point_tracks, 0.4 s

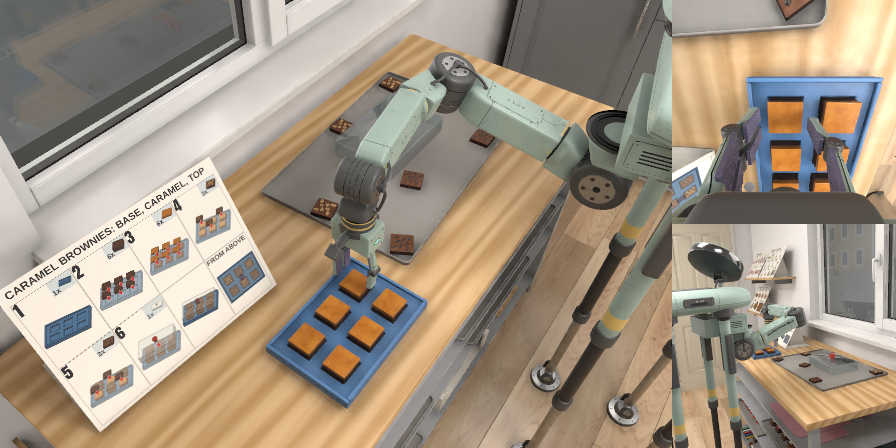R 39 93 1158, 0 67 74, 80 45 -41, 60. Base. Camera 989, 0 -67 -74
0: (356.7, 229.8, 1.069)
1: (338.9, 260.8, 1.174)
2: (371.7, 280.2, 1.142)
base: (0.000, 0.000, 0.000)

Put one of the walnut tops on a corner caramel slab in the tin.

0: (346.3, 197.5, 1.094)
1: (328.9, 231.5, 1.197)
2: (362.3, 248.0, 1.168)
